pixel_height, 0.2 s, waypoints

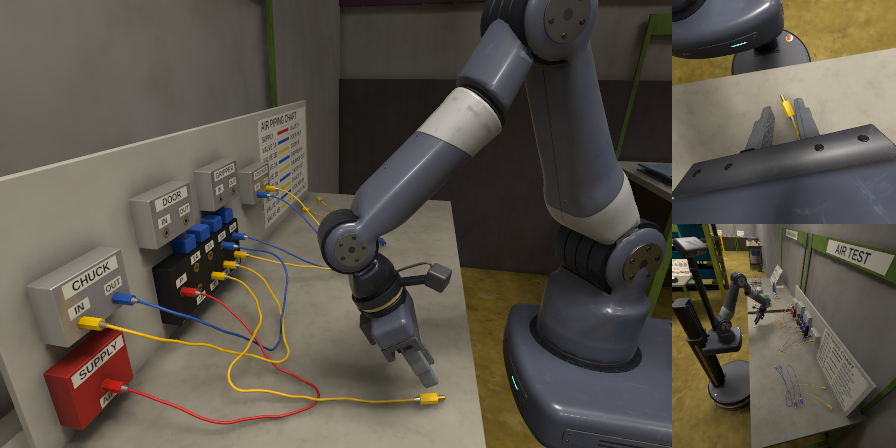R 127 394 449, 51 86 -4, -8 0 -100, 30. Base. Camera 458, 0 37 93, 100 0 0

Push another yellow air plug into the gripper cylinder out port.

R426370059499499501500 B500500500
